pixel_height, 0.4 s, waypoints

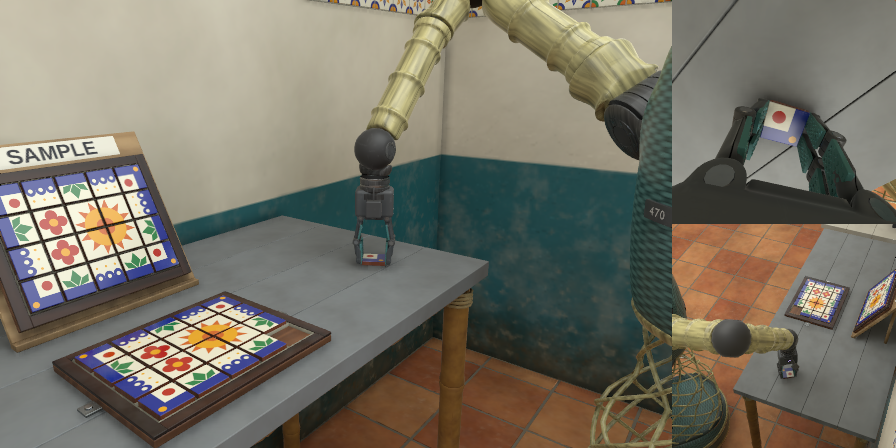R 80 387 1086, 0 100 0, 99 0 -12, 49. Base. Camera 410, 0 28 96, 100 1 0

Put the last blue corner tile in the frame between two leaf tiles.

R367241061500489500492 B500500500
